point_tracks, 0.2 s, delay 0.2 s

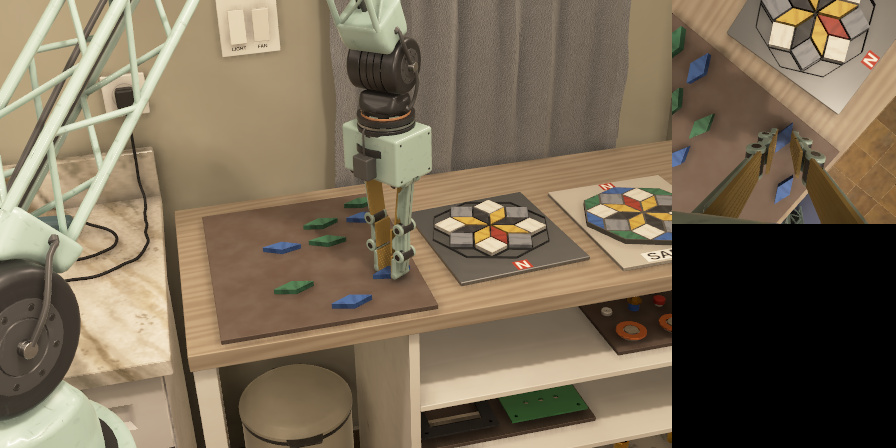R 92 58 1461, 6 88 47, 68 31 -66, 25. Camera 792, -6 -88 -48
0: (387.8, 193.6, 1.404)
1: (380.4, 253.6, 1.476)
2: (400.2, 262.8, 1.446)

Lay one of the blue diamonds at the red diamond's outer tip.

0: (401.2, 174.0, 1.392)
1: (394.0, 235.7, 1.463)
2: (412.1, 243.8, 1.436)
